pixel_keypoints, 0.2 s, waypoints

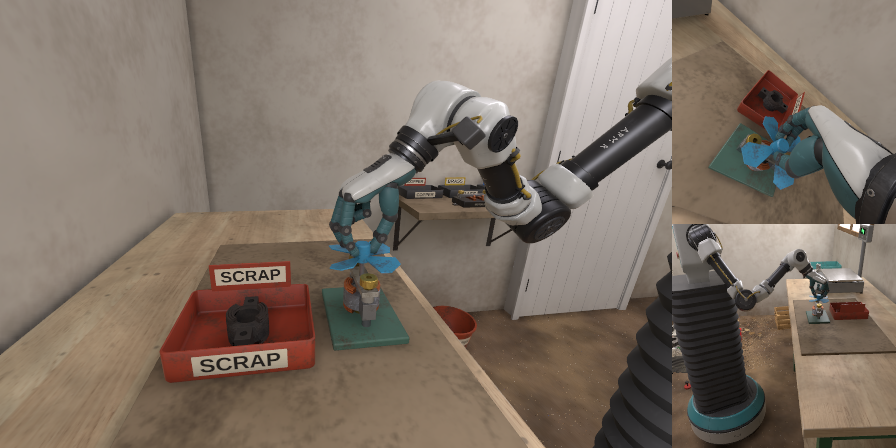R 43 33 452, -4 95 31, -99 1 -16, 14, tips 15 34 123, 25 63 125, 6 62 124, -10 43 56, -22 42 51. Base. Camera 307, 2 -95 -31

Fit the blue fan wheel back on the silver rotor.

R532407497534527496521527502t504532485i497483494m500486494r500500500l501500501 B500500500
